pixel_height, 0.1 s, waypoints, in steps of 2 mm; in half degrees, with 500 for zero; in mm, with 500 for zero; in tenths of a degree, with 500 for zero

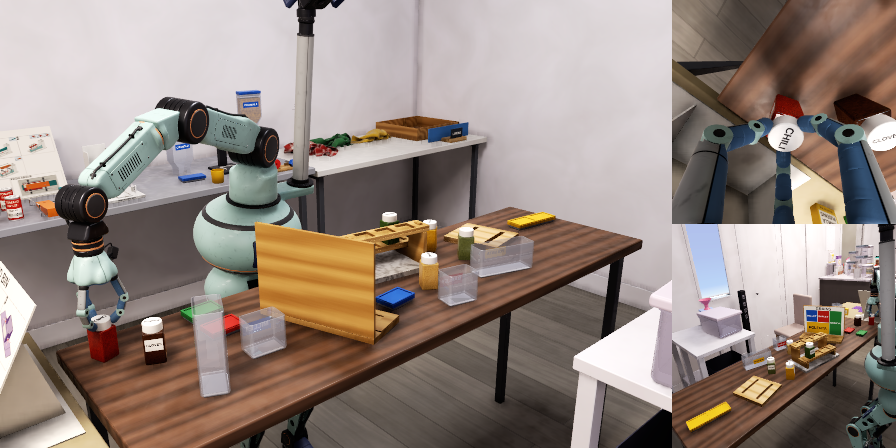R -507 580 1162, 0 100 0, 79 0 -61, 34, tips 0 -22 145, 23 12 146, -23 13 146. Base. Camera 1470, -1 31 95, 100 2 0

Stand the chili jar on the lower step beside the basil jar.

R099318445500501499486t500513495i482490491m518490492 B500500500
